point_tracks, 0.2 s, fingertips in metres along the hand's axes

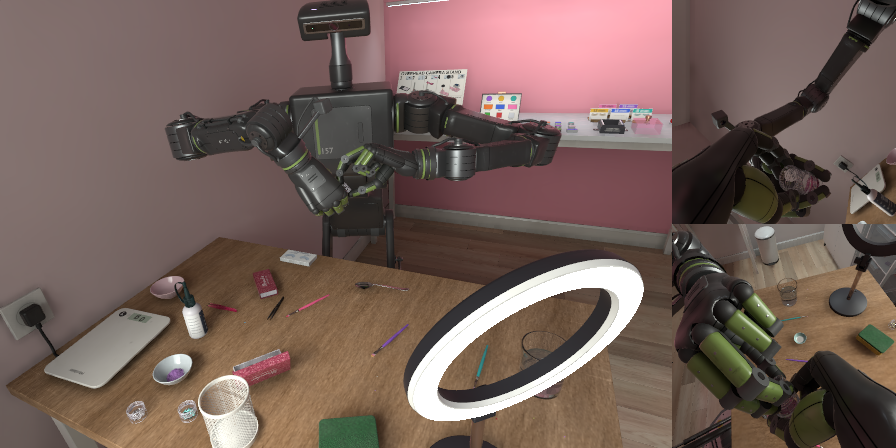R 10 -43 837, 29 34 90, 58 68 -44, 3, tips 17 29 123, 17 47 123, 6 47 61, -10 44 56, -22 42 50. L 24 -77 806, -76 65 8, 65 75 10, 20, tips 15 -30 124, 24 -68 125, 6 -63 124, -10 -43 56, -22 -42 51. Base. Camera 621, -8 -89 -45
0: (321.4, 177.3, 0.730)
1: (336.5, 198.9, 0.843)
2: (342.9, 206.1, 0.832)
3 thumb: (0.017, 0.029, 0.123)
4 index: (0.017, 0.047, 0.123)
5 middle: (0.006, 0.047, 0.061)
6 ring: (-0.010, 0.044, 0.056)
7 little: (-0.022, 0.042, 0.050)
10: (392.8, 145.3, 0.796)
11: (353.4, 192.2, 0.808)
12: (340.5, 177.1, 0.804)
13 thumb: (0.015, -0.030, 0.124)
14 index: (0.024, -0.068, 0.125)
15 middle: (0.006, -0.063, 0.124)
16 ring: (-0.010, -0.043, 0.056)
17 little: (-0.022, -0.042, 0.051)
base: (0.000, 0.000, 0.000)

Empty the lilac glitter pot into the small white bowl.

0: (321.6, 177.2, 0.730)
1: (337.0, 199.3, 0.842)
2: (342.6, 205.6, 0.833)
3 thumb: (0.018, 0.056, 0.114)
4 index: (0.022, 0.028, 0.113)
5 middle: (0.007, 0.045, 0.062)
6 ring: (-0.010, 0.043, 0.056)
10: (390.1, 143.1, 0.784)
11: (350.2, 189.8, 0.806)
12: (341.5, 180.7, 0.804)
13 thumb: (0.020, -0.063, 0.110)
14 index: (0.020, -0.047, 0.117)
15 middle: (0.006, -0.052, 0.119)
16 ring: (-0.010, -0.043, 0.055)
17 little: (-0.021, -0.041, 0.051)
